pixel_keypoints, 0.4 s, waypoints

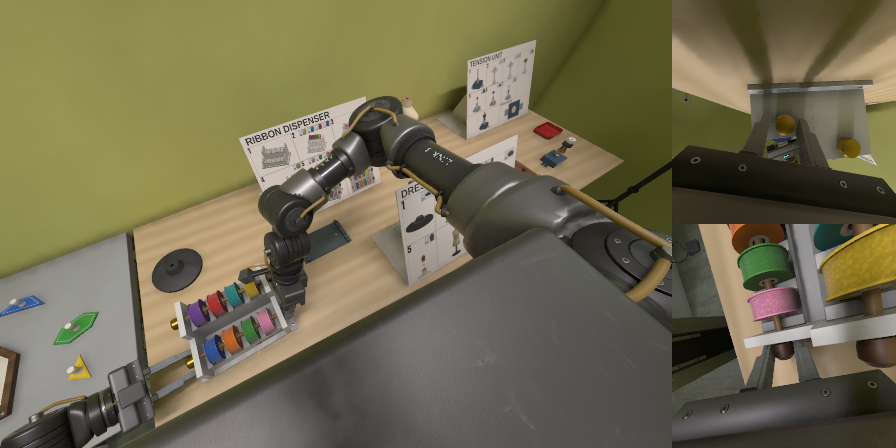R -124 211 594, -13 81 57, -47 -55 69, 26. L -329 313 528, 69 -19 70, -48 -84 24, 34. Base. Camera 667, 0 -56 -83

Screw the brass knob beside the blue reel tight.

R450575500452632508448617493 L284721581353695536349721468 B500500500
